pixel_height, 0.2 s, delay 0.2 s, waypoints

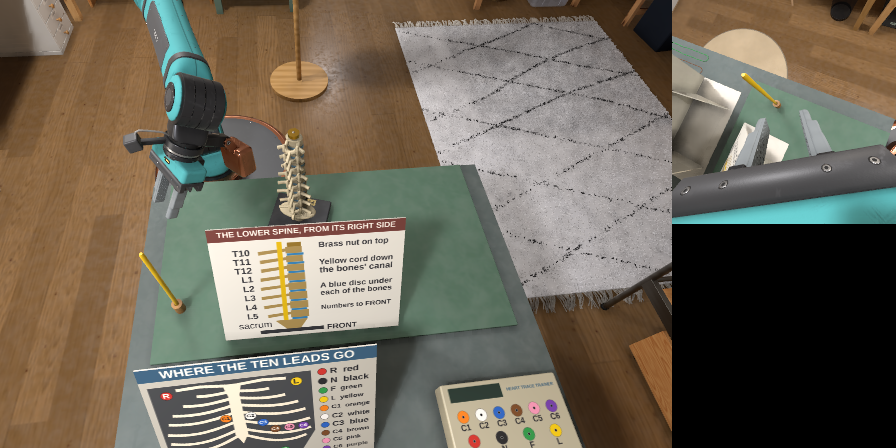R -309 662 456, -41 84 -36, -66 0 75, 40. Base. Camera 989, 3 84 53, 100 -4 0

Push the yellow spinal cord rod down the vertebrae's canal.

R146224320465432522500 B499500500
